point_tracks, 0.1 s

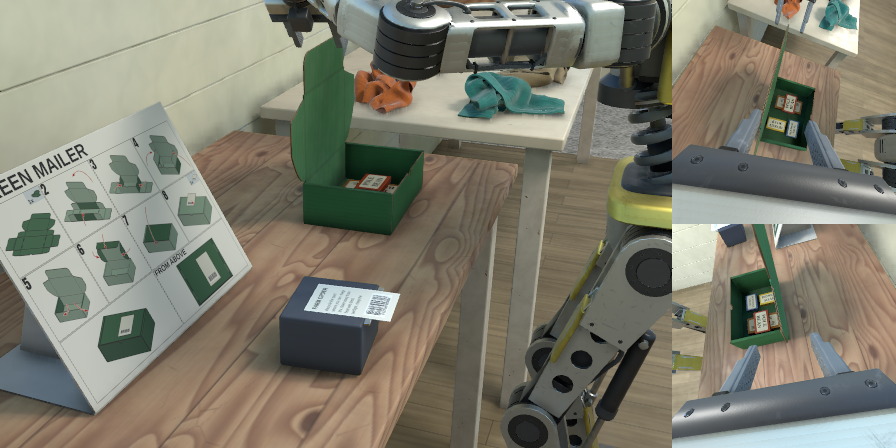R 45 -339 1730, -22 92 -33, -95 -12 29, 69. L -29 -308 1382, 21 41 89, 96 7 -26, 60. Base. Camera 612, 0 -92 -40
0: (368.7, 12.2, 1.769)
1: (377.2, 61.6, 1.717)
2: (336.6, 58.8, 1.742)
10: (299.8, -9.5, 1.275)
11: (340.7, 38.3, 1.372)
12: (294.8, 37.6, 1.392)
base: (0.000, 0.000, 0.000)

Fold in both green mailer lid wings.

0: (368.7, 12.2, 1.769)
1: (377.3, 61.6, 1.717)
2: (336.7, 58.8, 1.742)
10: (281.0, -7.5, 1.283)
11: (323.4, 39.0, 1.379)
12: (278.7, 36.2, 1.402)
